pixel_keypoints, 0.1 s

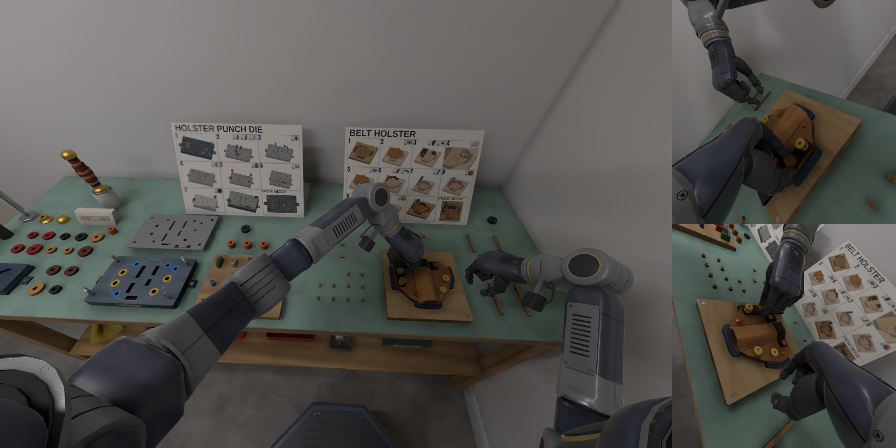R 353 155 625, 0 67 74, -57 -61 55, 12, tips 15 28 124, 15 65 125, 7 43 74, -10 40 66, -22 39 59. L 178 121 684, 0 67 75, -92 -29 26, 5, tips 14 -33 123, 16 -62 124, 7 -44 69, -10 -41 61, -21 -39 55. Base. Head 3 48. Camera 640, 0 -67 -74

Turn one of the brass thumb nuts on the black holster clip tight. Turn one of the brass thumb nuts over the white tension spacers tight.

R662550499643596503635585496t500500500i500500500m500500500r500500499l501500500 L572524501557565496569565505t500500500i500500501m500500500r500500500l500500500 B500500500 E501500
